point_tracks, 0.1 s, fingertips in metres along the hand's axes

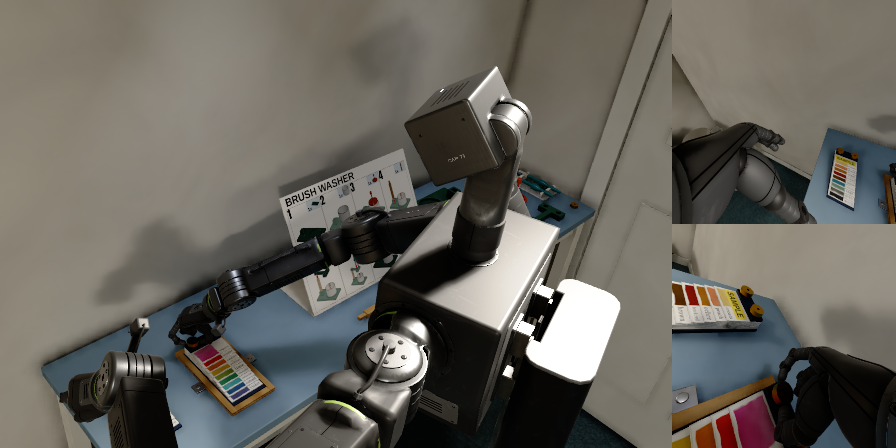R -314 262 1514, -9 81 58, -96 -22 17, 13, tips 6 21 91, 24 56 92, 5 37 59, -8 35 52, -18 34 47. L -338 250 1029, 7 34 94, 99 -9 -5, 81, tips 12 11 103, 20 -89 104, 5 -90 106, -8 -34 55, -18 -33 50. Base. Camera 1157, 8 -81 -58
0: (189.7, 301.9, 1.444)
1: (198.7, 344.5, 1.511)
2: (184.8, 340.8, 1.516)
3 thumb: (0.006, 0.021, 0.091)
4 index: (0.024, 0.056, 0.092)
5 middle: (0.005, 0.037, 0.059)
6 ring: (-0.008, 0.035, 0.052)
7 little: (-0.018, 0.034, 0.047)
10: (73.8, 380.8, 0.917)
11: (141.5, 387.9, 1.027)
12: (75.3, 393.3, 1.032)
13 thumb: (0.012, 0.011, 0.103)
14 index: (0.020, -0.089, 0.104)
15 middle: (0.005, -0.090, 0.106)
16 ring: (-0.008, -0.034, 0.055)
17 little: (-0.018, -0.033, 0.050)
base: (0.000, 0.000, 0.000)

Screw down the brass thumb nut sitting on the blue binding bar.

0: (189.8, 301.8, 1.444)
1: (197.1, 344.0, 1.512)
2: (186.5, 341.2, 1.516)
3 thumb: (0.005, 0.027, 0.090)
4 index: (0.024, 0.049, 0.091)
5 middle: (0.005, 0.037, 0.058)
6 ring: (-0.008, 0.035, 0.051)
7 little: (-0.018, 0.034, 0.046)
10: (73.9, 380.7, 0.917)
11: (141.5, 387.8, 1.027)
12: (75.4, 393.3, 1.032)
13 thumb: (0.012, 0.010, 0.103)
14 index: (0.020, -0.089, 0.105)
